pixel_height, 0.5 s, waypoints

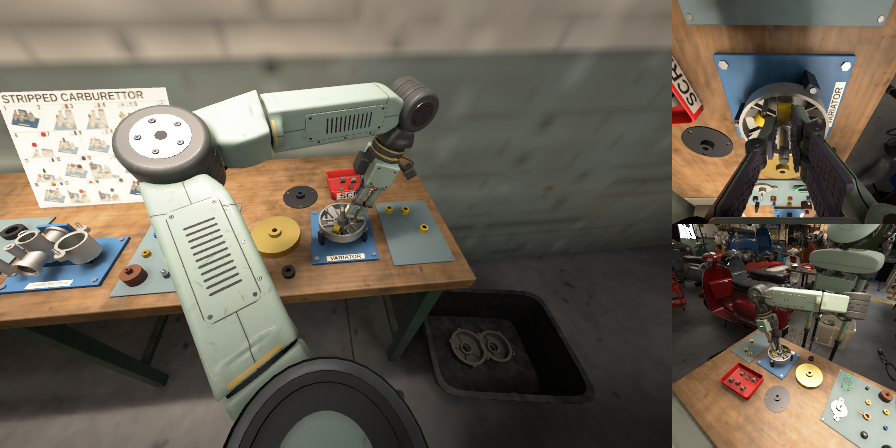R 47 391 424, -32 95 -3, 10 0 -100, 14. Base. Head -5 46. Camera 483, 0 72 69, 100 0 0

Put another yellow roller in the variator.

R353211080500500500497 B500500500
